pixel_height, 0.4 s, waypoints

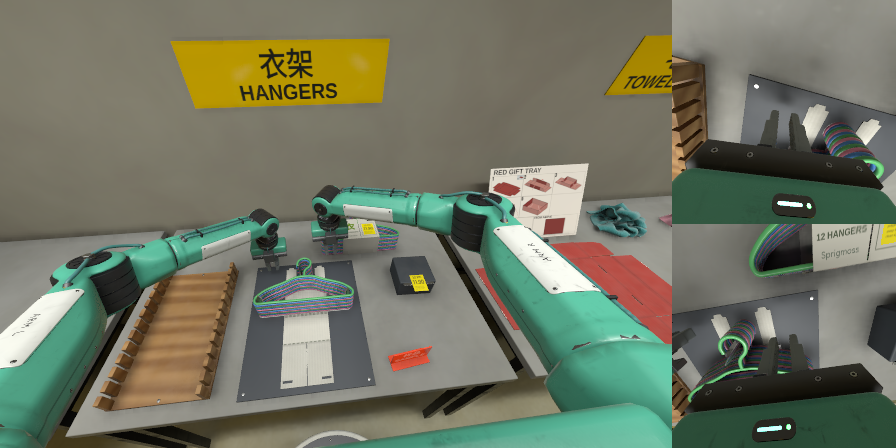R -17 621 537, 2 100 0, 99 -2 13, 17. L -223 697 526, -3 100 -1, 98 3 19, 17. Base. Camera 744, 0 68 73, 100 0 0

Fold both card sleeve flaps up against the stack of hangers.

R331261047500512500500 L276270018500500500500 B500500500
